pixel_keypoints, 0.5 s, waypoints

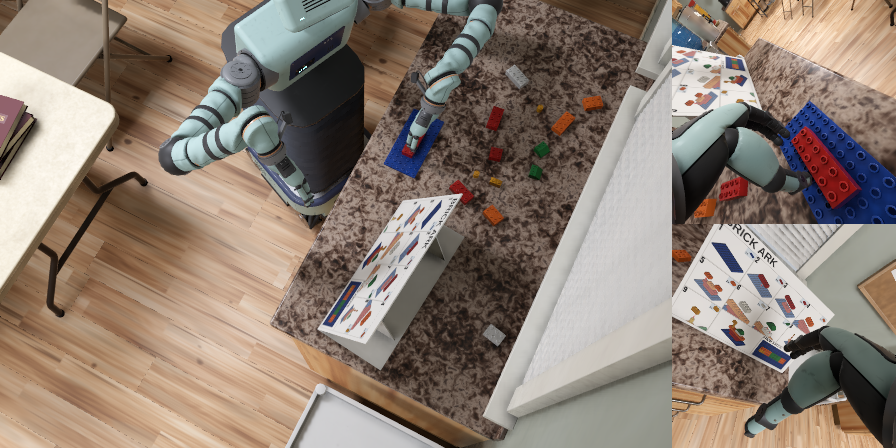R -92 -88 1704, 5 32 95, 62 73 -28, 81, tips 13 -10 103, 18 89 104, 3 90 105. L 221 -236 1981, 7 29 95, 49 -84 22, 47, tips 13 -10 104, 17 -69 105, 3 -69 105. Base. Camera 1870, -5 -32 -95

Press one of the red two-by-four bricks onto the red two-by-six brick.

R455413500447420500473466500 L629416481632431481614454483t500499500i500500500m500500500 B500500500
